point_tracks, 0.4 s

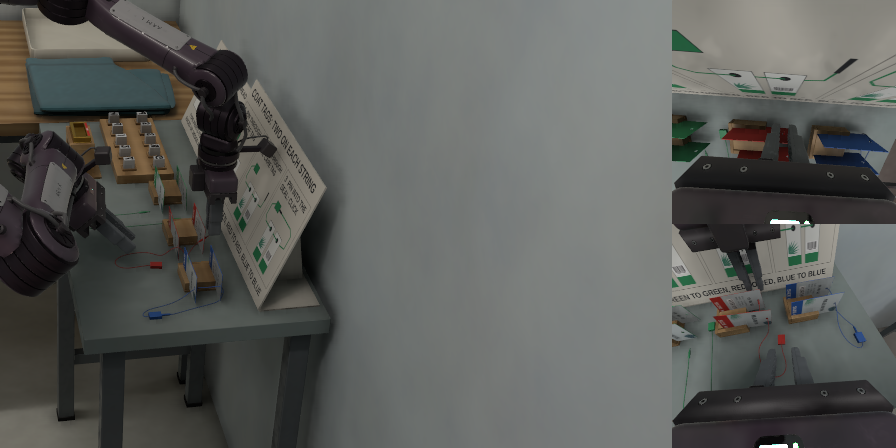R -350 27 1872, 60 62 50, 18 51 -84, 21. L -213 2 1945, -12 86 50, 30 51 -81, 11. Base. Camera 1050, 12 -86 -50
0: (73.8, 194.1, 1.811)
1: (125.2, 233.1, 1.889)
2: (125.9, 245.9, 1.855)
10: (216.9, 163.0, 1.885)
11: (214.2, 228.9, 1.932)
12: (210.5, 219.8, 1.957)
base: (0.000, 0.000, 0.000)

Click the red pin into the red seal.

0: (84.7, 198.0, 1.828)
1: (135.9, 236.8, 1.904)
2: (136.1, 249.5, 1.869)
10: (213.2, 174.0, 1.893)
11: (210.8, 239.2, 1.941)
12: (207.1, 230.0, 1.966)
